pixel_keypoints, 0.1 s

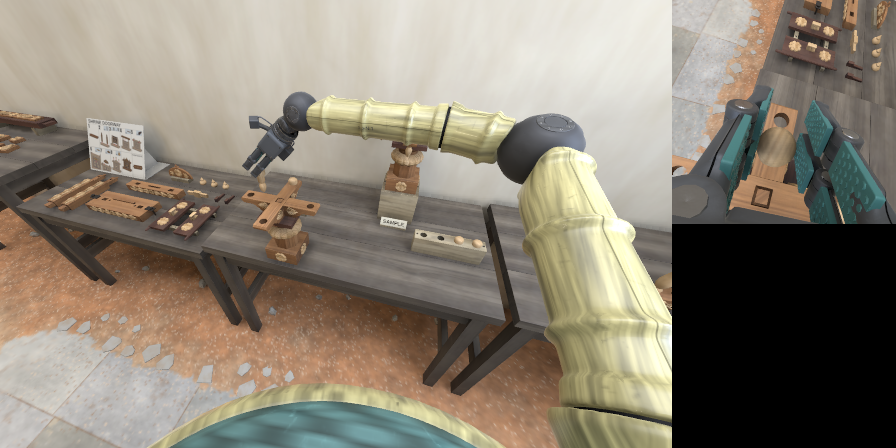R -238 -176 744, -67 40 62, 28 -65 71, 30. Base. Head 9 43. Camera 736, 0 -74 -68

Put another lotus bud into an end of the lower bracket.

R440381514415421518422411508 B500500500 E499500
